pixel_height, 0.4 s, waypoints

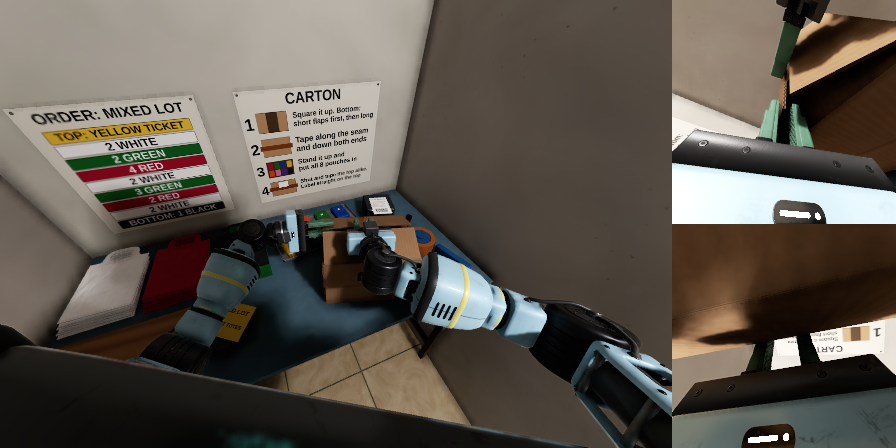R 76 413 475, -6 24 97, -100 1 -6, 30. L -20 436 483, 96 8 26, 1 94 -34, 15. Base. Head 9 41. Camera 650, 0 66 75, 100 0 0

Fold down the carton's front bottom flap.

R362229207504501500500 L307227211499500500501 B500500500 E501500
